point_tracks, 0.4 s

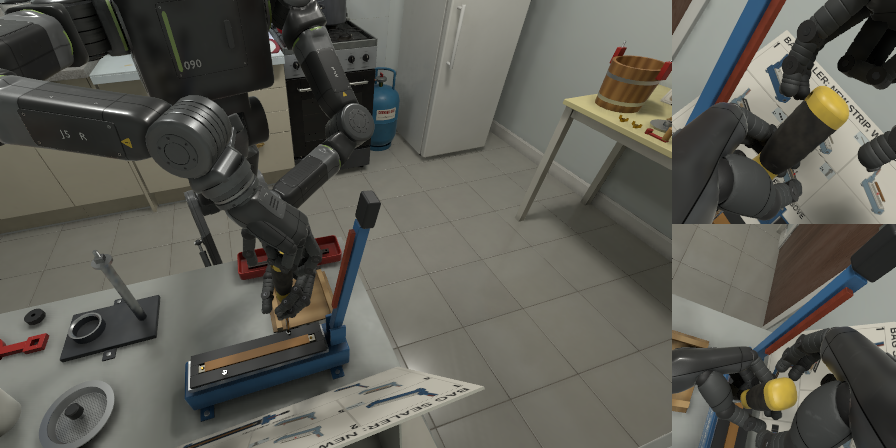R -89 57 512, -18 75 63, 98 15 11, 58, tips 15 10 124, 24 83 125, 6 83 125, -10 40 66, -21 39 59. L -98 135 544, -29 76 -58, -95 -19 23, 8, tips 15 -35 125, 24 -58 126, 6 -58 125, -10 -40 66, -22 -39 60. Base. Camera 659, -1 -74 -68
0: (282.8, 197.5, 0.436)
1: (250.5, 257.2, 0.508)
2: (301.7, 264.1, 0.516)
3: (0.015, 0.010, 0.124)
4: (0.024, 0.083, 0.125)
5: (0.006, 0.083, 0.125)
6: (-0.010, 0.040, 0.066)
7: (-0.021, 0.039, 0.059)
10: (300.6, 246.9, 0.613)
11: (266.6, 304.3, 0.547)
12: (282.3, 308.6, 0.540)
13: (0.015, -0.035, 0.125)
14: (0.024, -0.058, 0.126)
15: (0.006, -0.058, 0.125)
16: (-0.010, -0.040, 0.066)
17: (-0.022, -0.039, 0.060)
base: (0.000, 0.000, 0.000)

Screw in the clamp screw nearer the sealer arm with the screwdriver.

0: (279.0, 191.3, 0.448)
1: (255.7, 272.4, 0.486)
2: (295.2, 251.1, 0.539)
6: (-0.010, 0.041, 0.066)
7: (-0.021, 0.040, 0.059)
10: (300.7, 246.9, 0.613)
11: (266.6, 304.2, 0.547)
12: (282.4, 308.6, 0.541)
13: (0.014, -0.035, 0.125)
14: (0.023, -0.058, 0.126)
15: (0.006, -0.058, 0.126)
17: (-0.021, -0.039, 0.060)
